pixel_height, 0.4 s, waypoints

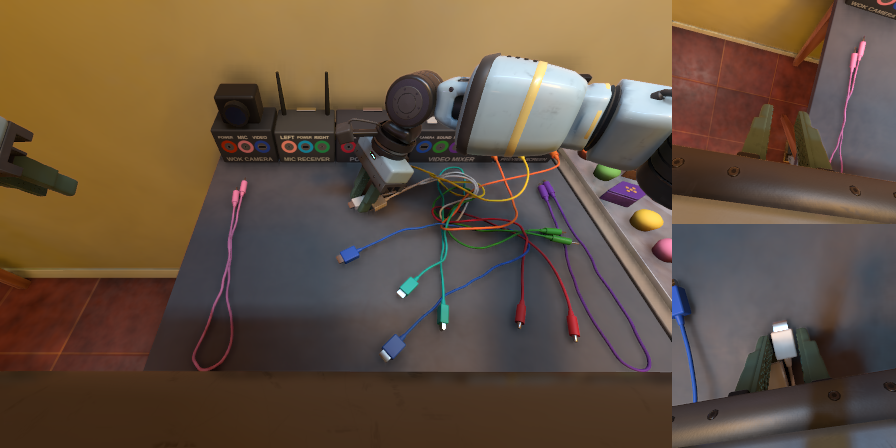R 49 414 346, -32 94 -12, -36 0 93, 28. L -348 243 226, 0 94 35, 100 0 1, 25. Base. Head 0 55. Camera 429, 0 82 57, 100 0 0

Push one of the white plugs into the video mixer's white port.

R360199014500500500472 L048184186499499500500 B501500501 E499496
